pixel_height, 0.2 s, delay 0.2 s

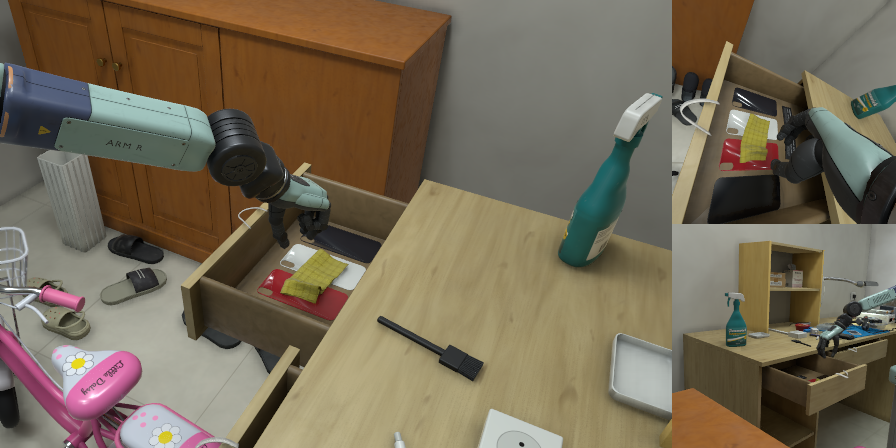R -29 576 714, 2 100 0, 76 -1 65, 30, tips 15 24 125, 24 70 125, 6 69 125, -10 40 66, -21 39 60. Camera 720, 4 61 79, 100 -6 0

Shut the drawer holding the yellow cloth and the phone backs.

R242219151488503472491t501508498i500495499m500496499r500501499l500500499
